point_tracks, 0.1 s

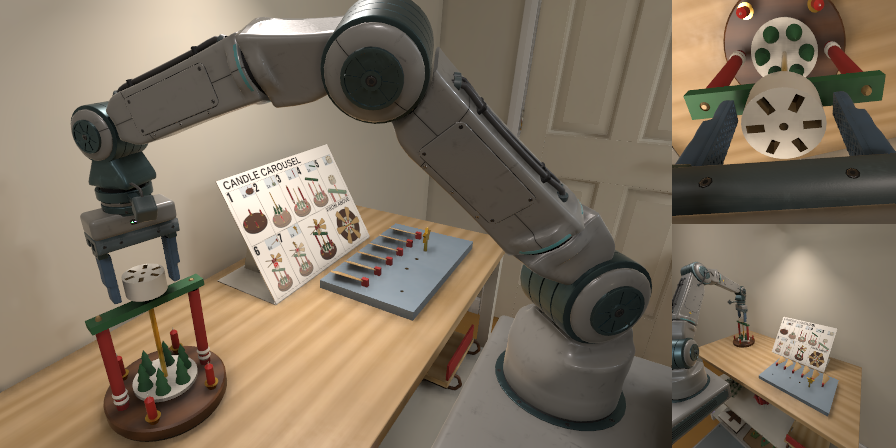R -282 86 626, 1 91 41, -72 29 -64, 76. Base. Camera 544, -1 -92 -40
0: (127.5, 205.7, 0.577)
1: (175.1, 269.7, 0.656)
2: (110.1, 294.1, 0.595)
base: (0.000, 0.000, 0.000)

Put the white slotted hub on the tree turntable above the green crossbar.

0: (129.4, 213.9, 0.584)
1: (176.2, 276.9, 0.662)
2: (111.9, 301.6, 0.600)
